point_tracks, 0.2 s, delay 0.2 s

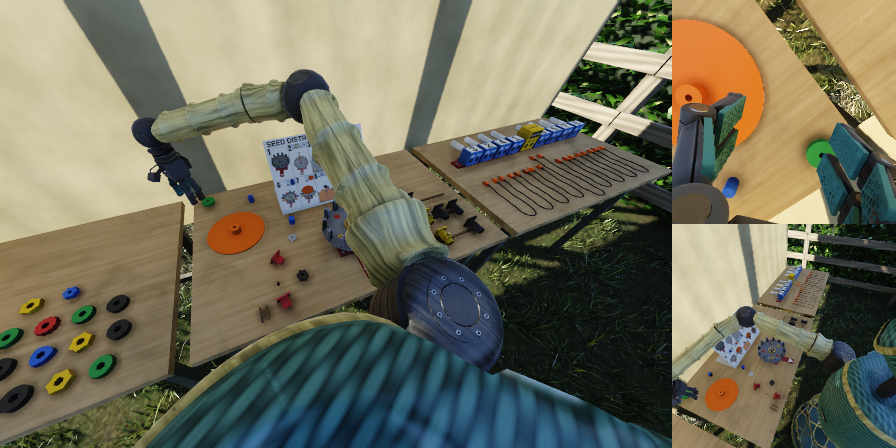R -534 -108 821, 0 67 74, -83 -41 38, 76. Base. Head -52 48. Camera 1493, 0 -67 -74
0: (171.3, 165.1, 0.732)
1: (197.0, 198.3, 0.803)
2: (181.7, 188.8, 0.839)
base: (0.000, 0.000, 0.000)
head: (-0.907, 0.838)

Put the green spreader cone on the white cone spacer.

0: (185.9, 169.3, 0.843)
1: (197.1, 201.5, 0.900)
2: (202.9, 186.6, 0.964)
head: (-0.905, 0.838)
